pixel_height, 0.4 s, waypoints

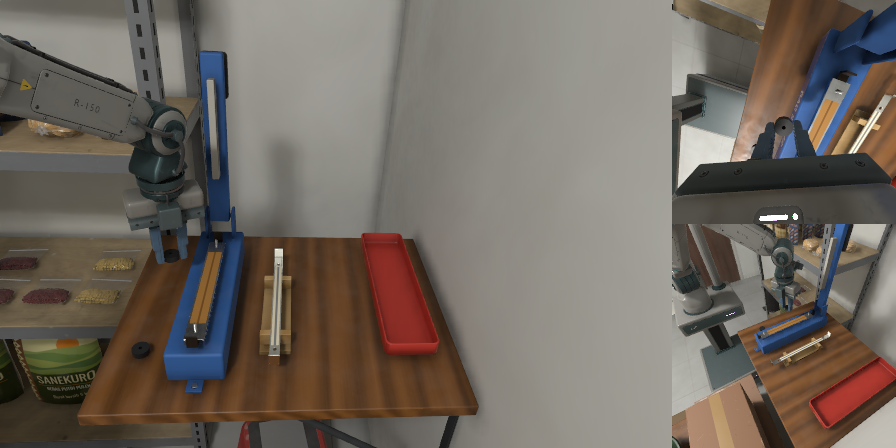R -244 465 631, -2 100 5, 88 0 48, 26. Base. Camera 575, 4 53 85, 100 -7 0

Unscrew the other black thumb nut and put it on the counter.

R152279066500534500492 B500500500
